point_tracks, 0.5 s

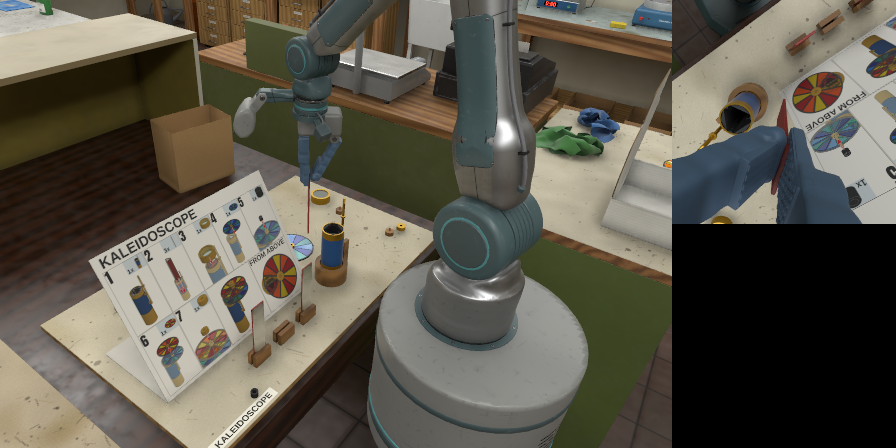R -56 -95 1067, -6 83 56, -100 -1 -9, 1. Camera 849, 5 -82 -57
0: (309.4, 122.1, 1.000)
1: (313.0, 176.8, 1.068)
2: (302.5, 176.6, 1.066)

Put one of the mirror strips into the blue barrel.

0: (343.7, 117.3, 1.049)
1: (344.8, 168.9, 1.120)
2: (336.4, 170.3, 1.113)
